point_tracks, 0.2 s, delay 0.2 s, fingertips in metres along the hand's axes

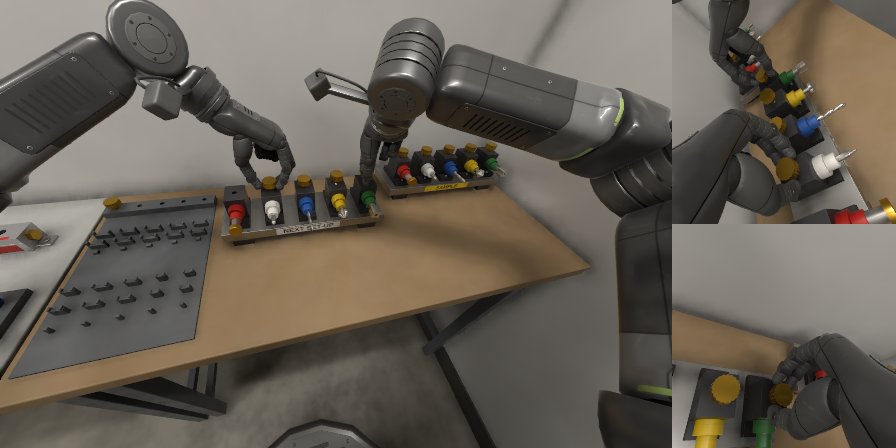R 63 -105 458, -8 69 72, 17 -70 69, 21, tips 13 28 125, 24 64 125, 6 65 125, -9 40 58, -22 40 53. L -125 -79 416, -7 69 72, -95 18 -26, 22, tips 14 -28 124, 24 -65 126, 6 -65 125, -10 -41 58, -22 -40 53. Base. Head -15 31. Camera 361, 7 -69 -72
0: (378.3, 109.7, 0.371)
1: (364.9, 177.3, 0.443)
2: (366.4, 166.2, 0.472)
3 thumb: (0.013, 0.028, 0.125)
4 index: (0.024, 0.064, 0.125)
5 middle: (0.006, 0.065, 0.125)
6 ring: (-0.009, 0.040, 0.058)
7 little: (-0.022, 0.040, 0.053)
10: (255.4, 113.3, 0.329)
11: (255.9, 182.1, 0.410)
12: (279.0, 179.1, 0.421)
13 thumb: (0.014, -0.028, 0.124)
14 index: (0.024, -0.065, 0.126)
15 middle: (0.006, -0.065, 0.125)
16 ring: (-0.010, -0.041, 0.058)
17 little: (-0.022, -0.040, 0.053)
base: (0.000, 0.000, 0.000)
head: (-0.256, 0.539)

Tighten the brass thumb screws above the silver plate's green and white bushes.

0: (378.6, 109.6, 0.371)
1: (374.2, 177.7, 0.444)
2: (358.7, 166.0, 0.470)
3 thumb: (0.014, 0.025, 0.124)
4 index: (0.024, 0.067, 0.125)
5 middle: (0.006, 0.067, 0.125)
10: (255.7, 113.1, 0.329)
11: (259.1, 187.4, 0.400)
12: (275.7, 174.3, 0.431)
13 thumb: (0.014, -0.025, 0.124)
14 index: (0.024, -0.068, 0.126)
15 middle: (0.006, -0.067, 0.125)
